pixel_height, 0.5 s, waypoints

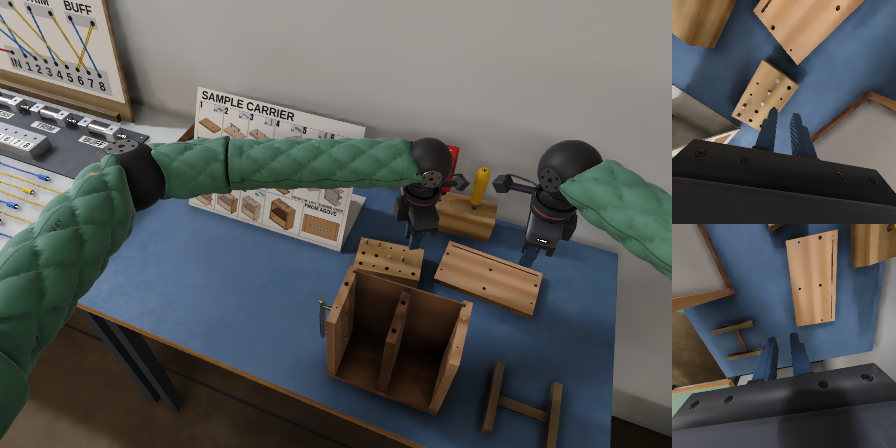R 346 700 521, 1 100 0, 38 0 92, 18. L 158 782 623, 0 100 -1, 14 -1 -99, 19. Base. Camera 931, 0 76 65, 100 0 0

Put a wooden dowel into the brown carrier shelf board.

R527254231 L403250070501500500500 B500500500
